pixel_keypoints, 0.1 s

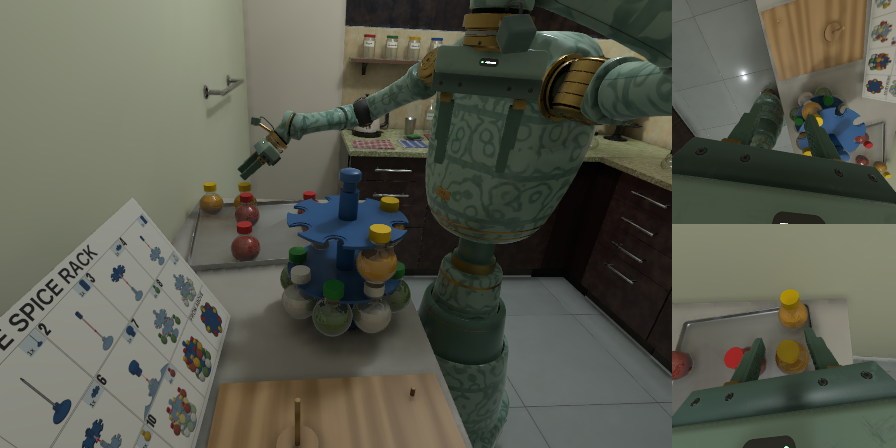R -282 -159 1189, -74 67 5, -32 -42 85, 56. L 163 -81 471, -5 90 43, -93 -20 31, 60. Base. Camera 510, 4 -90 -42

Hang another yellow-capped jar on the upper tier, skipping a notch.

R436382499409428500406417499 L654237500 B500500500
